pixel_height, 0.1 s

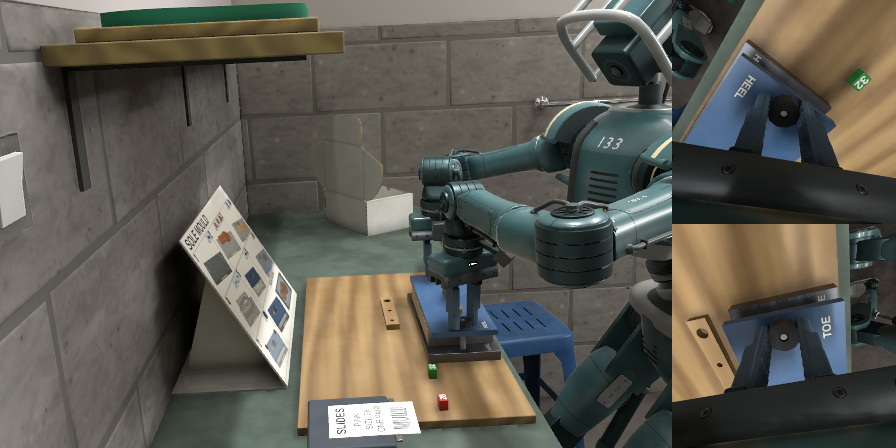R 190 462 1299, 0 100 0, 100 0 3, 26. L 195 461 1044, 0 100 0, -89 0 -45, 28. Base. Camera 547, -1 26 97, 100 5 0

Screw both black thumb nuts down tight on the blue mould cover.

R437269085500487500515 L462319085500486500515
